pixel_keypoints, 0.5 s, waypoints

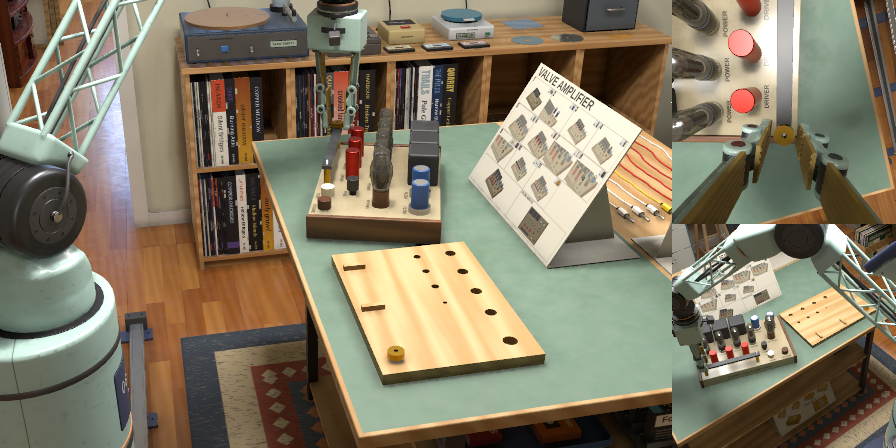R 3 -244 2001, 0 89 45, -97 -10 20, 34. Camera 809, 0 -89 -45

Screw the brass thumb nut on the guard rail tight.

R500263500510336509491342491
